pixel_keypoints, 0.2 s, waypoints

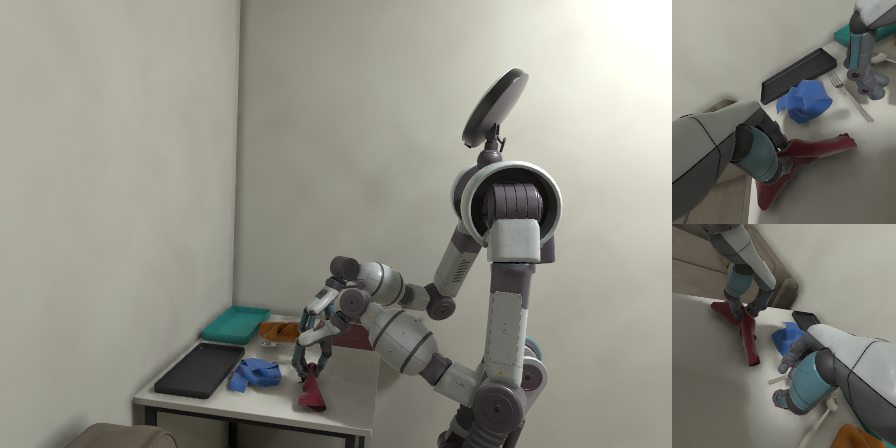R -62 381 1542, -6 99 14, -80 4 -60, 30, tips 21 33 153, 30 83 154, 5 83 154. L -70 437 1351, -6 99 14, 100 5 5, 4, tips 22 -48 151, 30 -70 153, 6 -73 153. Base. Camera 704, 6 -99 -14

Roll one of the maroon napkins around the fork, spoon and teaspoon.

R483615500t500500500i500500500m500500500 L478660500478718500474718500t500498499i500501500m500500500 B500500500
